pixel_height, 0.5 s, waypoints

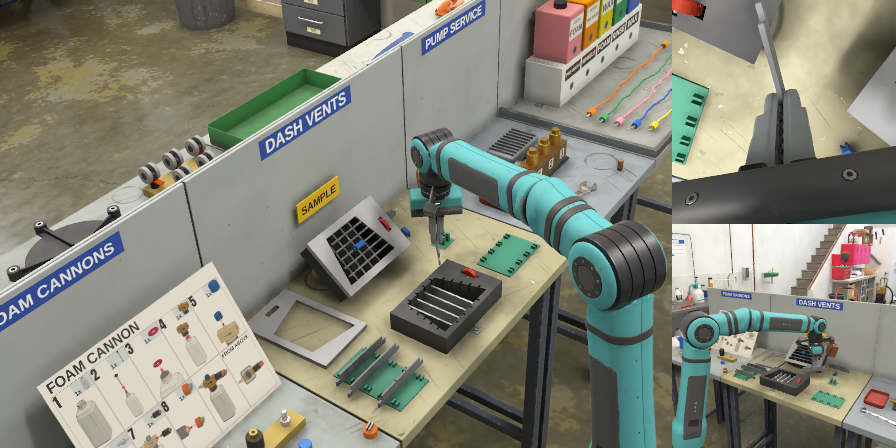R 133 1144 1546, 0 100 0, -100 0 -1, 2. Camera 1234, -5 58 82, 100 8 0

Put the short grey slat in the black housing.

R434267099500563500498
